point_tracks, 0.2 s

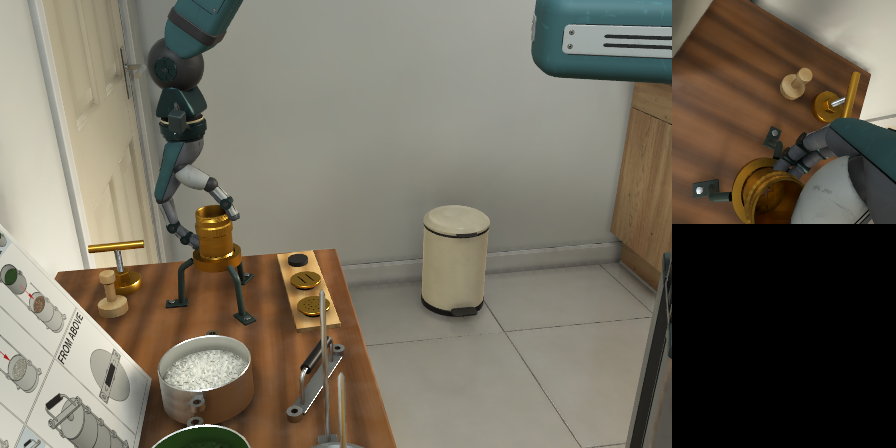R -184 3 958, 61 76 22, -77 50 39, 61, tips 15 8 124, 24 83 125, 7 85 125. Base. Camera 1371, -3 -91 -41
0: (156.9, 161.8, 0.931)
1: (230.4, 211.5, 0.942)
2: (192.2, 238.7, 0.974)
3: (0.015, 0.008, 0.124)
4: (0.024, 0.083, 0.125)
5: (0.007, 0.085, 0.125)
base: (0.000, 0.000, 0.000)

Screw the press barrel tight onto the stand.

0: (174.3, 154.8, 0.964)
1: (221.6, 217.9, 0.935)
2: (202.1, 233.1, 0.984)
3: (0.017, 0.033, 0.121)
4: (0.023, 0.072, 0.124)
5: (0.006, 0.070, 0.122)
